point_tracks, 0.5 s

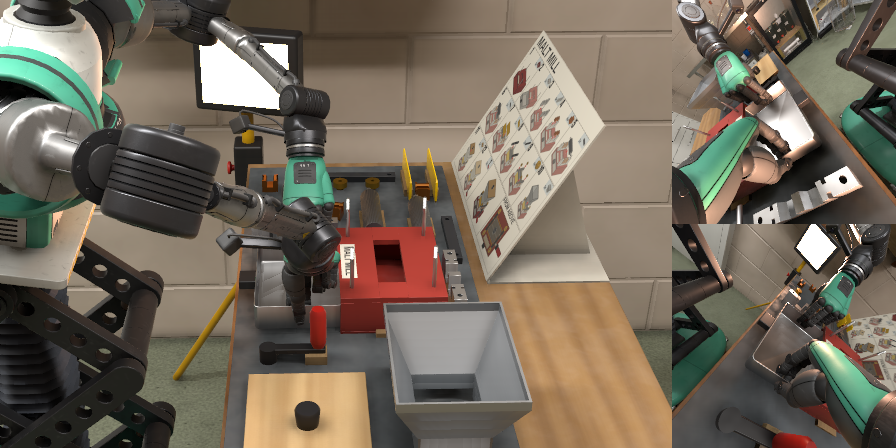R -50 126 1449, 0 87 49, -4 -49 87, 0, tips 16 42 124, 25 54 125, 6 54 125, -10 43 56, -22 42 51. L -60 33 1608, -1 87 49, -5 -49 87, 0, tips 14 -43 123, 21 -55 125, 5 -55 125, -10 -43 56, -22 -42 51. Base. Camera 858, 0 -87 -49
0: (297.4, 238.6, 1.390)
1: (299.2, 316.5, 1.440)
2: (299.1, 308.5, 1.457)
3: (0.016, 0.042, 0.124)
4: (0.025, 0.054, 0.125)
5: (0.006, 0.054, 0.125)
6: (-0.010, 0.043, 0.056)
7: (-0.022, 0.042, 0.051)
10: (295.3, 175.5, 1.549)
11: (296.2, 241.2, 1.617)
12: (296.4, 247.7, 1.599)
13: (0.014, -0.043, 0.123)
14: (0.021, -0.055, 0.125)
15: (0.005, -0.055, 0.125)
16: (-0.010, -0.043, 0.056)
17: (-0.022, -0.042, 0.051)
base: (0.000, 0.000, 0.000)

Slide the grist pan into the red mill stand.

0: (301.9, 238.7, 1.390)
1: (303.6, 316.6, 1.440)
2: (303.5, 308.6, 1.458)
3: (0.016, 0.041, 0.124)
4: (0.025, 0.055, 0.125)
5: (0.007, 0.055, 0.126)
6: (-0.011, 0.043, 0.055)
10: (299.3, 175.5, 1.550)
11: (300.1, 240.9, 1.618)
12: (300.4, 247.6, 1.600)
13: (0.014, -0.041, 0.123)
14: (0.021, -0.057, 0.125)
15: (0.006, -0.056, 0.125)
16: (-0.011, -0.042, 0.056)
